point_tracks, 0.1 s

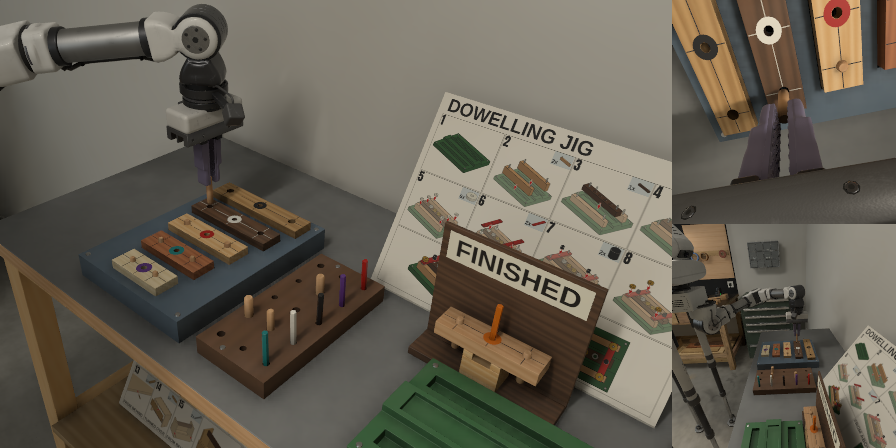R -200 -77 1010, -6 84 53, -62 39 -68, 8. Base. Camera 571, 5 -84 -54
0: (203.9, 101.8, 0.946)
1: (214.6, 170.9, 1.019)
2: (200.9, 176.9, 1.000)
base: (0.000, 0.000, 0.000)

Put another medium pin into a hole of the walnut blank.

0: (203.3, 102.8, 0.947)
1: (212.0, 172.4, 1.019)
2: (202.4, 176.7, 1.005)
